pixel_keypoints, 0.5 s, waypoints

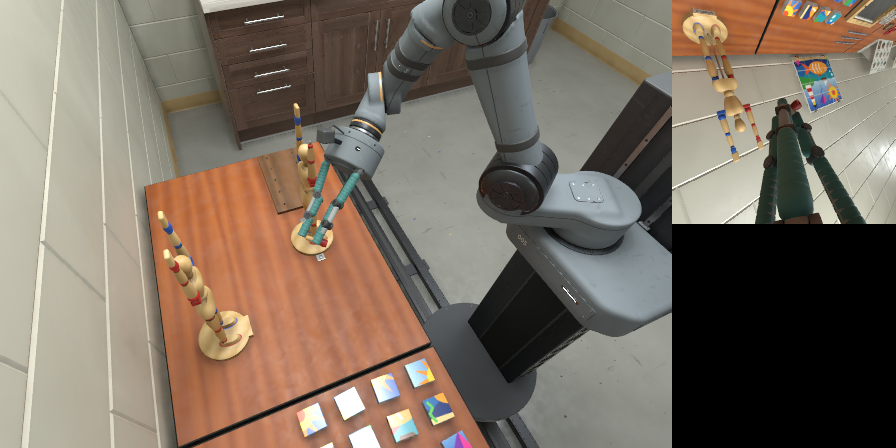R -41 20 705, -45 89 -4, 89 45 7, 22. Base. Camera 920, 0 -61 -79

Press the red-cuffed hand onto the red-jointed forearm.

R527380534477428496482441505 B500500500
